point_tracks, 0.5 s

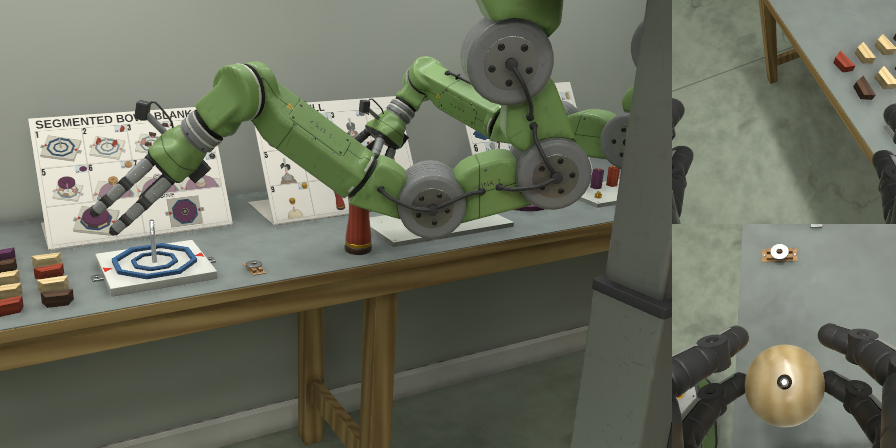R 41 -109 1572, -59 81 0, -43 -32 85, 45, tips 18 -30 147, 18 30 147, -18 33 147, -18 -33 147. L -317 -33 1095, -75 61 24, 3 -34 94, 126, tips 18 74 147, 18 -74 147, -18 -74 147, -18 74 147. Base. Camera 603, 2 -94 -34
0: (387.3, 127.3, 1.572)
1: (361.2, 176.3, 1.545)
2: (347.6, 168.4, 1.600)
3: (0.018, -0.030, 0.147)
4: (0.018, 0.030, 0.147)
5: (-0.018, 0.033, 0.147)
6: (-0.018, -0.033, 0.147)
10: (179.5, 149.9, 1.066)
11: (137.0, 186.5, 1.164)
12: (107.5, 216.8, 1.027)
13: (0.018, 0.074, 0.147)
14: (0.018, -0.074, 0.147)
15: (-0.018, -0.074, 0.147)
16: (-0.018, 0.074, 0.147)
base: (0.000, 0.000, 0.000)

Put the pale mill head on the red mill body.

0: (387.5, 129.1, 1.573)
1: (363.4, 179.3, 1.538)
2: (345.8, 169.0, 1.610)
3: (0.018, -0.041, 0.147)
4: (0.018, 0.041, 0.147)
5: (-0.018, 0.015, 0.142)
6: (-0.018, -0.016, 0.142)
10: (179.6, 149.8, 1.066)
11: (137.1, 186.4, 1.164)
12: (107.6, 216.8, 1.027)
